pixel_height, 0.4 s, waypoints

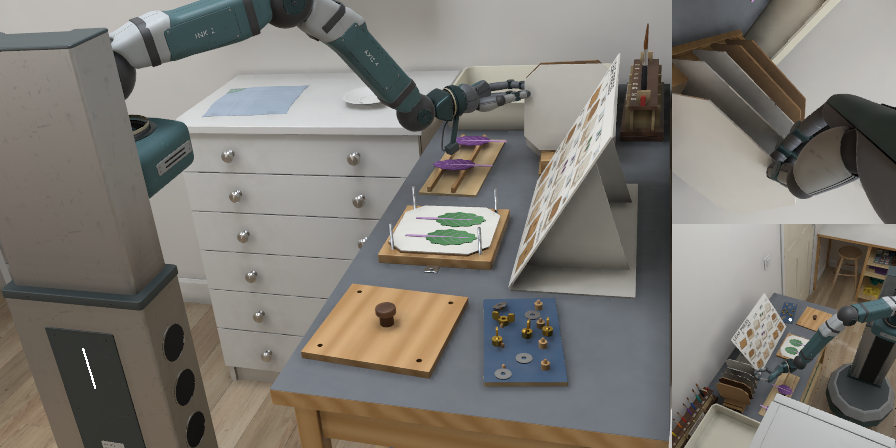R 320 545 1618, 97 -5 -22, 22 3 98, 0, tips 16 43 122, 21 54 124, 4 55 124. Base. Camera 711, -5 44 90, 99 12 0

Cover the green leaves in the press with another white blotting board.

R455057248475485506500t505530483i499479488m500492495 B500500500
